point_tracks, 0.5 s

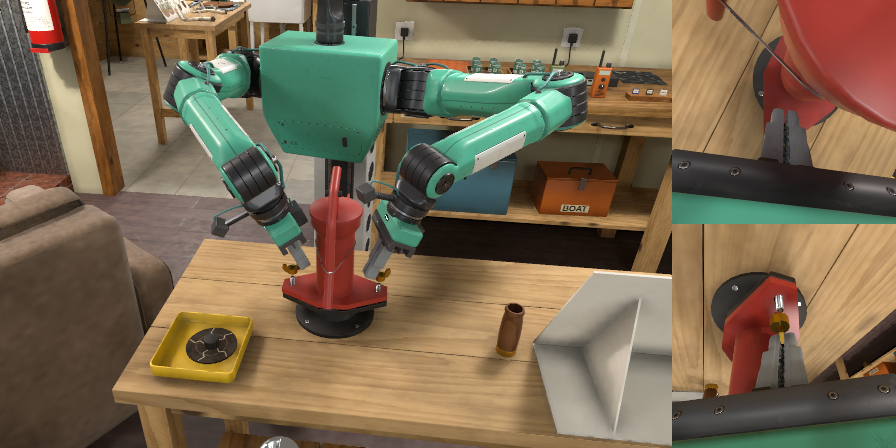R -63 66 1004, 36 70 61, -40 -48 78, 3. L 63 83 982, -42 82 39, -19 -50 84, 3. Base. Camera 677, 1 -86 -51
0: (272.3, 212.6, 0.930)
1: (302.9, 262.6, 0.995)
2: (298.6, 256.0, 1.013)
10: (401.6, 214.1, 0.934)
11: (368.7, 265.6, 0.991)
12: (371.8, 272.9, 0.972)
base: (0.000, 0.000, 0.000)

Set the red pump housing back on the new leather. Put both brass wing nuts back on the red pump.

0: (272.1, 212.5, 0.930)
1: (302.4, 262.2, 0.996)
2: (298.7, 256.4, 1.011)
10: (401.8, 215.0, 0.933)
11: (368.9, 266.9, 0.989)
12: (371.7, 273.5, 0.972)
